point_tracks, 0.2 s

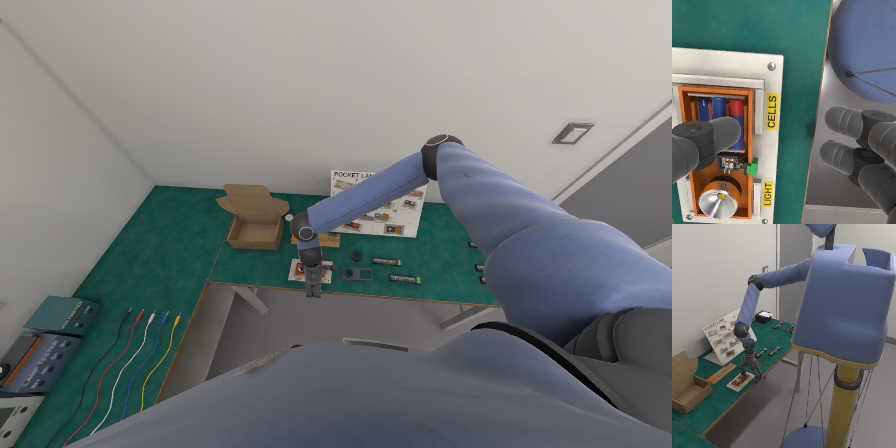R -80 239 935, 1 56 83, -8 83 -56, 63, tips 0 -45 168, 15 40 170, -15 40 170. Base. Head -5 55. Camera 935, 0 -57 -82
0: (313.2, 269.0, 0.836)
1: (316.9, 270.8, 0.958)
2: (314.4, 290.1, 0.912)
3: (0.000, -0.045, 0.168)
4: (0.015, 0.040, 0.170)
5: (-0.015, 0.040, 0.170)
base: (0.000, 0.000, 0.000)
head: (-0.087, 0.960)

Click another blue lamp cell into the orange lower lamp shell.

0: (313.4, 269.5, 0.840)
1: (316.8, 273.7, 0.957)
2: (314.8, 289.1, 0.918)
3: (0.000, -0.040, 0.169)
4: (0.015, 0.041, 0.170)
5: (-0.015, 0.041, 0.170)
